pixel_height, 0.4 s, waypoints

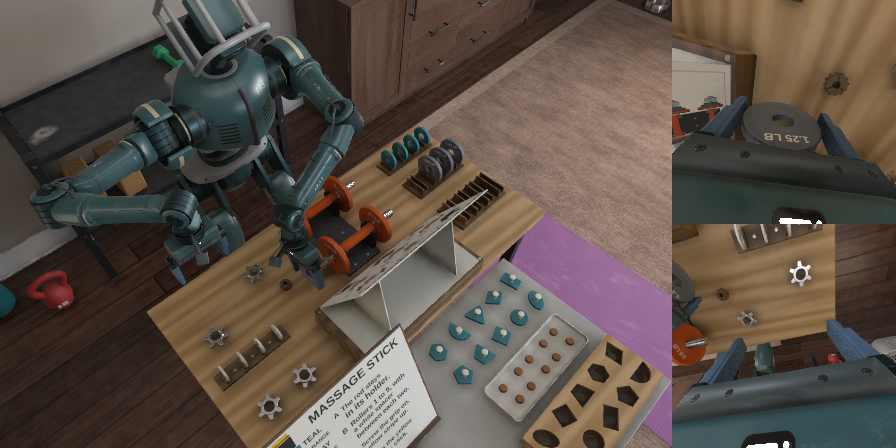R -340 968 631, -1 100 1, -74 0 -67, 110. L -107 1136 697, 17 97 -19, -65 25 72, 95. Base. Camera 1216, -2 79 61, 100 3 0

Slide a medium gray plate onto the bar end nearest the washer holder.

R202263248 L308275076500500500490 B500500500
